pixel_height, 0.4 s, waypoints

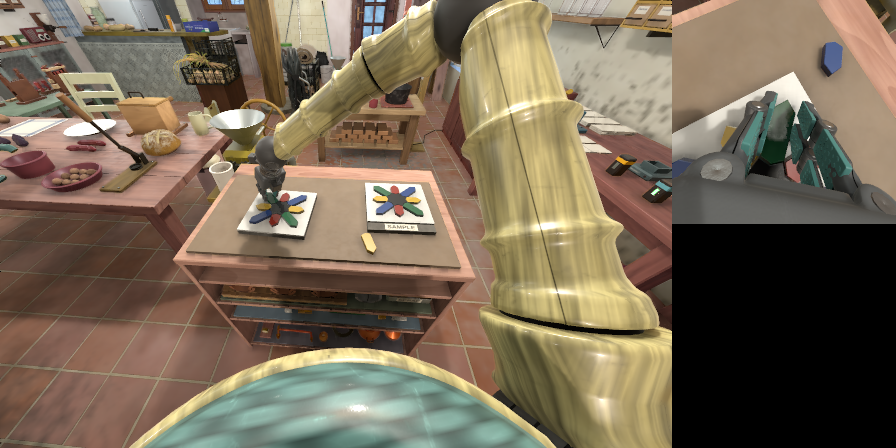R -243 488 651, -31 86 41, 79 0 61, 28. Head -9 45. Camera 552, 0 71 70, 100 0 0

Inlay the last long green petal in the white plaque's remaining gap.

R268190064500500500515
